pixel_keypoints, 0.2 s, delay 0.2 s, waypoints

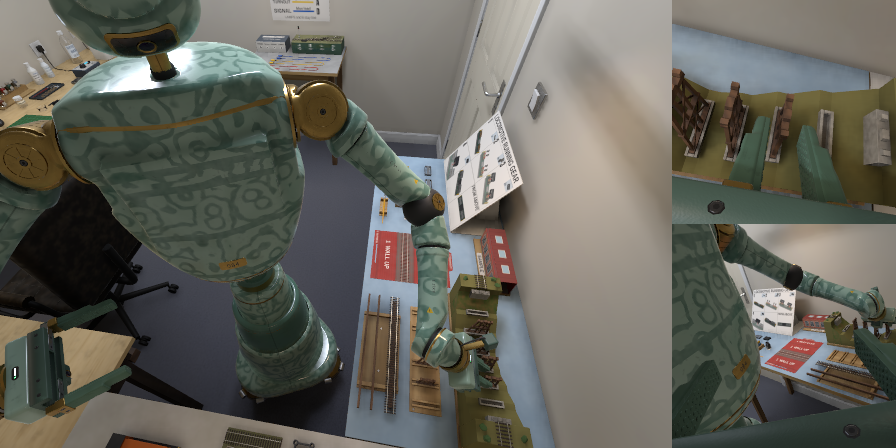R -342 175 479, 84 -38 38, 54 66 -52, 110. L 346 354 729, 72 54 44, -17 75 -64, 24. Base. Camera 1726, -3 -65 -76

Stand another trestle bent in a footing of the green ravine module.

R182735499 L613688484643733483640698490 B500500500
